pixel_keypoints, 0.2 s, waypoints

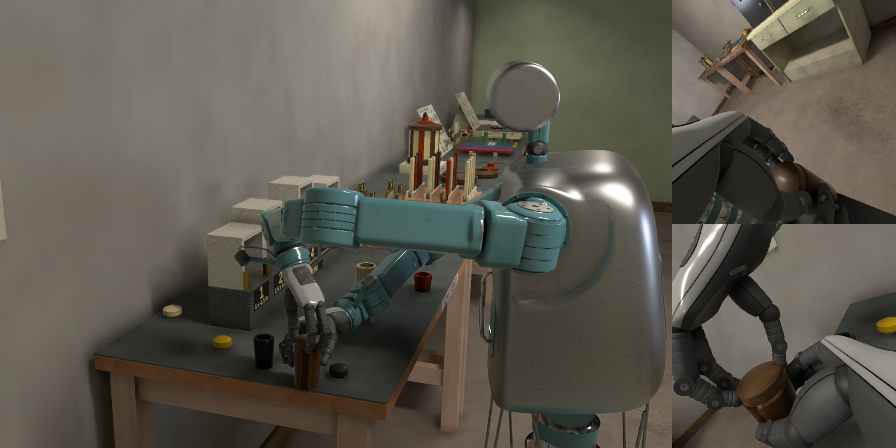R -54 250 1320, -11 60 -79, -99 -5 10, 43, tips 15 16 125, 21 74 125, 4 73 125. L -58 214 1301, -1 97 24, -58 -20 79, 37, tips 18 -21 124, 22 -71 125, 4 -75 125. Base. Camera 612, 1 -97 -25

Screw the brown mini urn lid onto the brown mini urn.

R478631500482700501457697500t500528493i500485497m500494498 L469583501463669498474681507t495483496i499509498m501508498 B500500500
